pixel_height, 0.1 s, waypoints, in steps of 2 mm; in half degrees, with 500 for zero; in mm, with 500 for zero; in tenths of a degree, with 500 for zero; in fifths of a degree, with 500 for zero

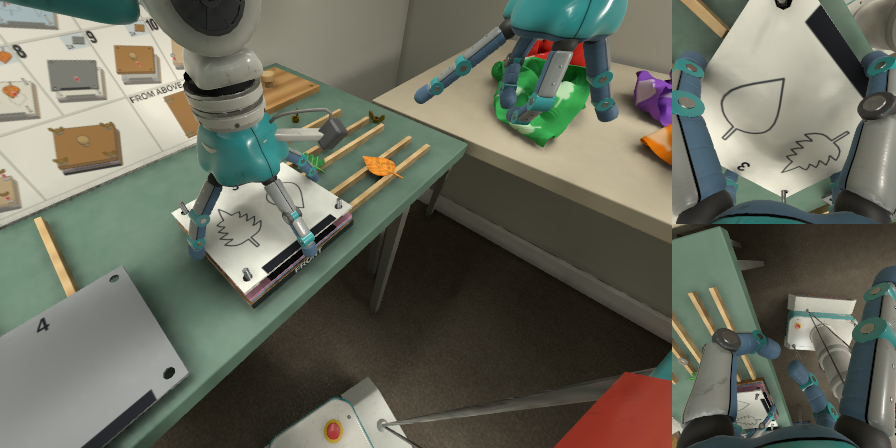R 188 147 281, 0 100 0, -18 0 -98, 15, tips 0 -14 112, 92 0 112, 0 14 111, -95 0 109. L -90 246 224, 0 100 0, 73 0 -69, 126, tips 0 84 116, 84 0 116, 0 -84 116, -85 0 115. Base. Head -30 50. Camera 1076, 0 77 64, 100 0 0

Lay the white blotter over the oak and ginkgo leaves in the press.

R508112464t500500500i504500496m500500500r498500499 L263214412500499500500t500498501i498501501m500504502r502501502 B499500500
